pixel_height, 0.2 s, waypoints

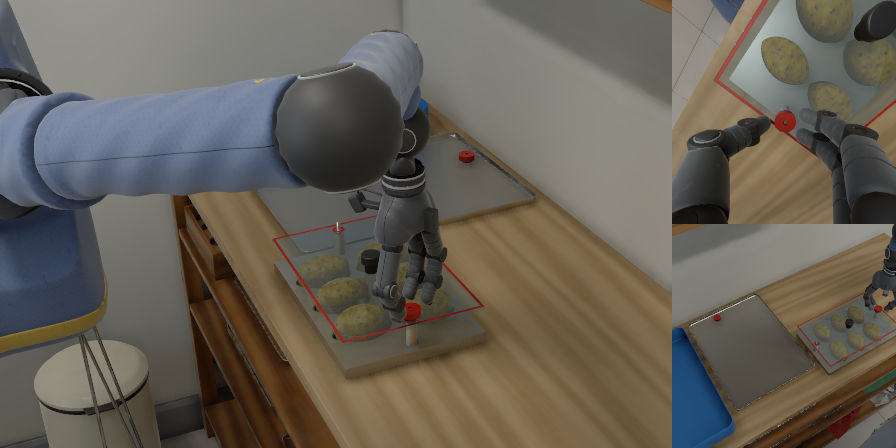R 51 858 1371, 0 100 0, 55 -1 84, 35, tips 0 -29 177, 15 28 178, -15 28 178. Base. Camera 958, -3 47 88, 100 6 0

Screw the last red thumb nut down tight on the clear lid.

R408280125500499500501t500500500i500500501m500500500 B500500500
